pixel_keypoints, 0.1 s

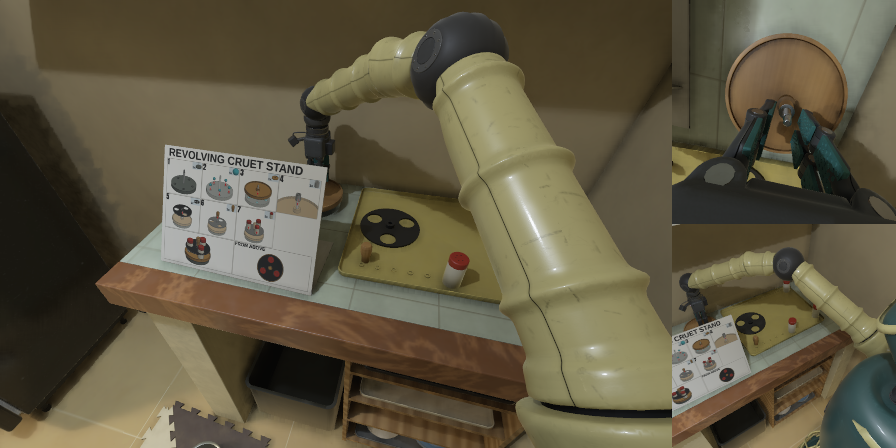R -54 -142 958, -1 77 64, 29 -61 74, 32. Base. Camera 596, 0 -77 -64

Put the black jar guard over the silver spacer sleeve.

R481353462478419458486403472 B500500500
